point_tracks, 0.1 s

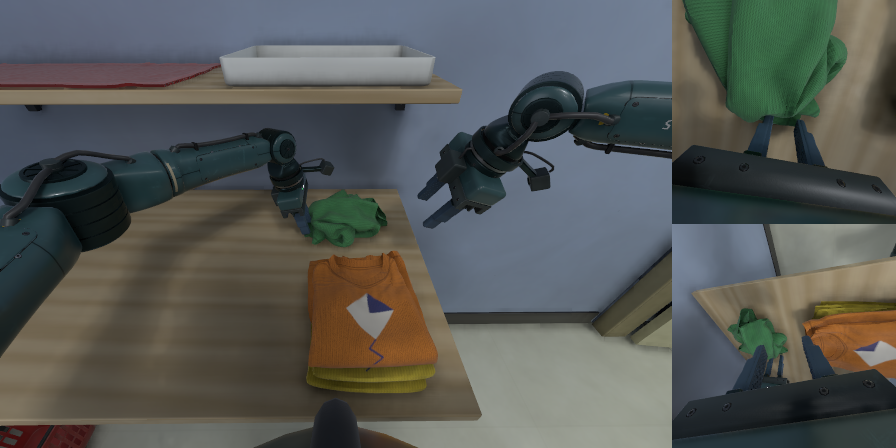R 163 -29 458, -34 49 80, -1 85 -52, 49. L -74 -1 638, 19 71 68, 0 69 -72, 30. Base. Head 0 38. Camera 1204, 0 -79 -62
0: (481.7, 160.0, 0.362)
1: (424.4, 191.2, 0.476)
2: (431.4, 223.6, 0.440)
10: (289.3, 182.9, 0.557)
11: (303.8, 230.0, 0.620)
12: (305.6, 215.9, 0.656)
base: (0.000, 0.000, 0.000)
head: (-0.002, 0.663)

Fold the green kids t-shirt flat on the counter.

0: (481.7, 160.0, 0.362)
1: (424.3, 191.2, 0.476)
2: (431.4, 223.6, 0.440)
10: (291.5, 183.7, 0.561)
11: (304.5, 231.0, 0.623)
12: (306.2, 217.1, 0.660)
head: (-0.002, 0.662)
